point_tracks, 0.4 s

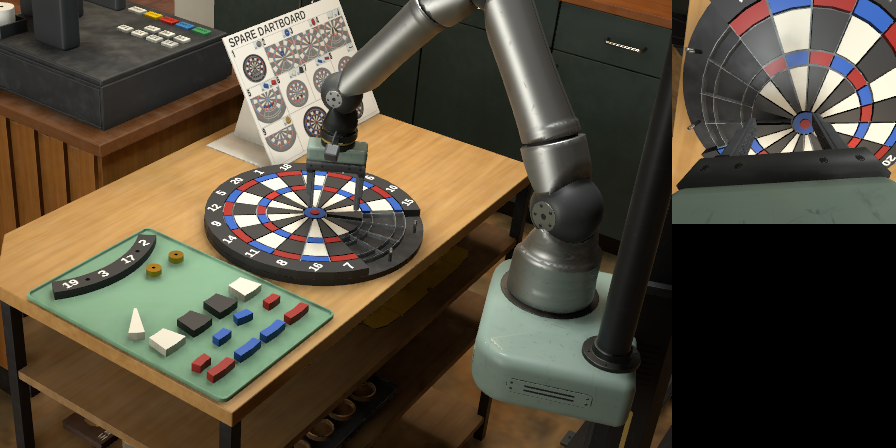R -5 -44 1981, -7 86 50, -100 -9 2, 78. Base. Camera 1029, 7 -86 -50
0: (337.0, 143.2, 1.921)
1: (358.0, 202.1, 1.980)
2: (307.1, 197.4, 1.982)
base: (0.000, 0.000, 0.000)

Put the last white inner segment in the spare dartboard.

0: (299.3, 158.0, 1.853)
1: (320.7, 221.8, 1.902)
2: (271.2, 210.4, 1.925)
